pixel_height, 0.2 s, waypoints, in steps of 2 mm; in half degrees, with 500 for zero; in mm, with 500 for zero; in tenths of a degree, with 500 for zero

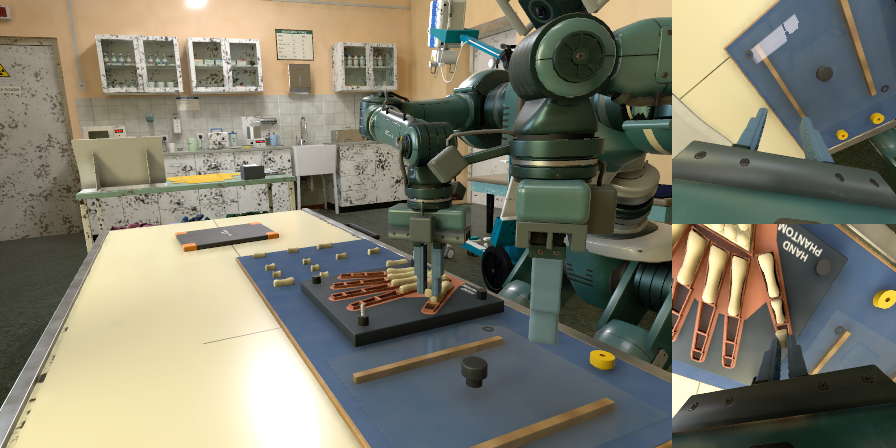R 130 234 634, 0 100 0, 89 0 -46, 11. L 174 165 362, -1 100 0, 41 0 91, 46. Base. Camera 1034, -1 21 98, 100 4 0

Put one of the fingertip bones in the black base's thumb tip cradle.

R428289396499502501498 L542314434
